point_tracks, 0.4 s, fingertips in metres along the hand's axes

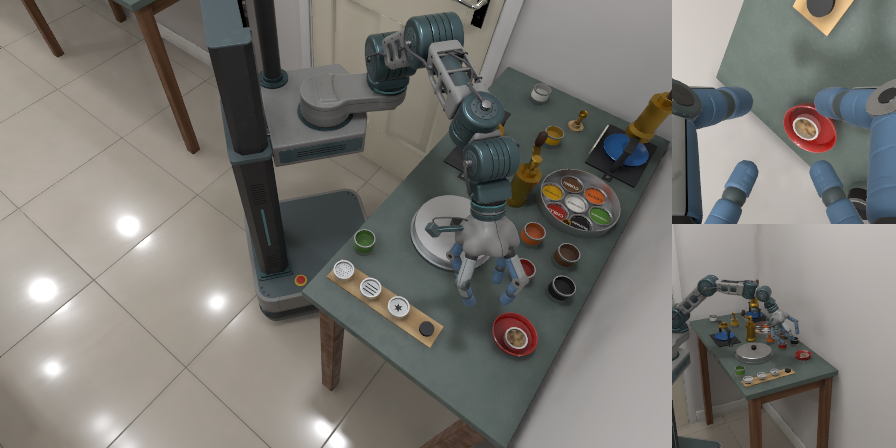R 286 122 870, 11 88 46, 75 -38 54, 72, tips 0 -46 157, 45 0 157, 0 45 157, -45 0 157. Base. Camera 959, 2 -54 -84
0: (485.7, 232.2, 0.815)
1: (469.0, 297.3, 0.845)
2: (496.1, 275.7, 0.895)
3 thumb: (0.000, -0.046, 0.157)
4 index: (0.045, 0.000, 0.157)
5 middle: (0.000, 0.045, 0.157)
6 ring: (-0.045, 0.000, 0.157)
base: (0.000, 0.000, 0.000)

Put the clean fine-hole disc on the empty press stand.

0: (428.0, 208.9, 0.836)
1: (404.5, 270.8, 0.867)
2: (439.0, 257.5, 0.912)
3 thumb: (0.000, -0.045, 0.157)
4 index: (0.044, 0.000, 0.157)
6 ring: (-0.046, 0.000, 0.157)
